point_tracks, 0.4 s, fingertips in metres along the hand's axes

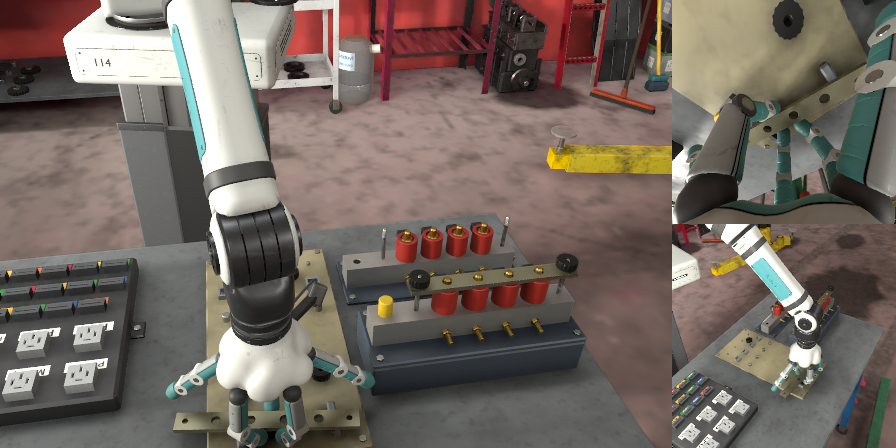R -74 223 703, 0 81 58, 7 58 -81, 26, tips 0 -21 147, 113 -37 129, 13 18 147, -12 17 147, -112 -37 130. Camera 1477, 1 -82 -58
0: (263.2, 344.6, 0.633)
1: (270.7, 401.6, 0.722)
2: (270.0, 435.7, 0.684)
3 thumb: (0.000, -0.021, 0.147)
4 index: (0.113, -0.037, 0.129)
5 middle: (0.013, 0.018, 0.147)
6 ring: (-0.012, 0.017, 0.147)
7 little: (-0.112, -0.037, 0.130)

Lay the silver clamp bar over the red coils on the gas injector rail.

0: (263.2, 344.4, 0.633)
1: (270.5, 408.5, 0.714)
2: (270.1, 428.0, 0.692)
3 thumb: (0.000, -0.007, 0.140)
4 index: (0.107, -0.035, 0.133)
5 middle: (0.006, 0.007, 0.141)
6 ring: (-0.005, 0.006, 0.141)
7 little: (-0.108, -0.035, 0.134)
